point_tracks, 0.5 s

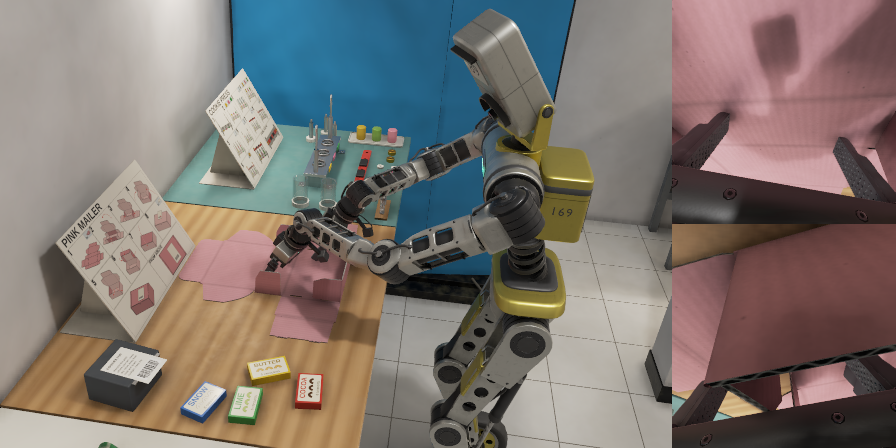R -45 60 1957, -53 68 51, -17 51 -84, 110. L -161 122 1858, -44 62 65, -50 44 -75, 110. Base. Camera 1099, 3 -85 -52
0: (341.6, 215.3, 1.896)
1: (323.4, 232.1, 2.012)
2: (314.9, 256.3, 1.902)
10: (293.4, 241.2, 1.779)
11: (262.2, 279.6, 1.809)
12: (288.9, 256.3, 1.906)
base: (0.000, 0.000, 0.000)

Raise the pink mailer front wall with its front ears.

0: (339.1, 220.8, 1.909)
1: (322.4, 238.5, 2.026)
2: (314.0, 262.4, 1.915)
10: (293.2, 247.1, 1.789)
11: (262.7, 285.8, 1.819)
12: (289.4, 262.4, 1.916)
